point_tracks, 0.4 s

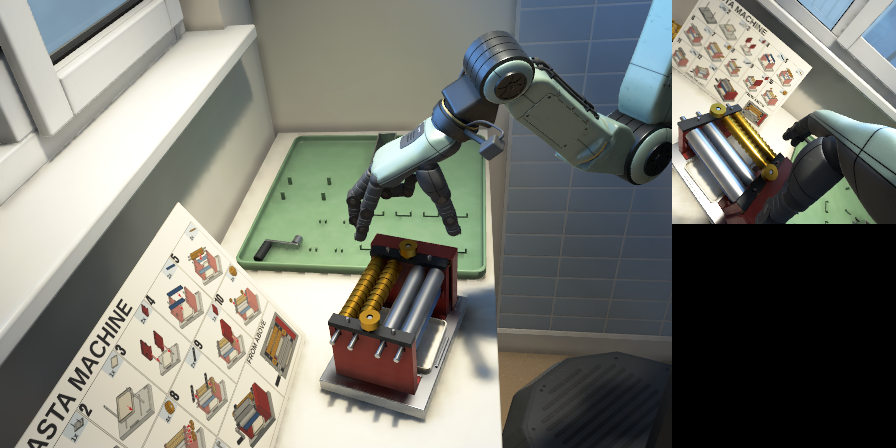R 104 3 888, 12 80 59, -98 1 18, 115, tips 20 -11 148, 31 124 150, 8 125 150, -13 48 79. Base. Camera 720, -11 -80 -59
0: (401.2, 154.8, 0.818)
1: (452.2, 224.9, 0.876)
2: (359.9, 225.8, 0.901)
3: (0.020, -0.011, 0.148)
4: (0.031, 0.124, 0.150)
5: (0.008, 0.125, 0.150)
6: (-0.013, 0.048, 0.079)
base: (0.000, 0.000, 0.000)

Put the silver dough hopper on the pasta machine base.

0: (396.9, 135.0, 0.891)
1: (433.4, 203.1, 0.948)
2: (368.5, 203.4, 0.968)
3: (0.020, 0.008, 0.149)
4: (0.031, 0.106, 0.150)
5: (0.008, 0.107, 0.150)
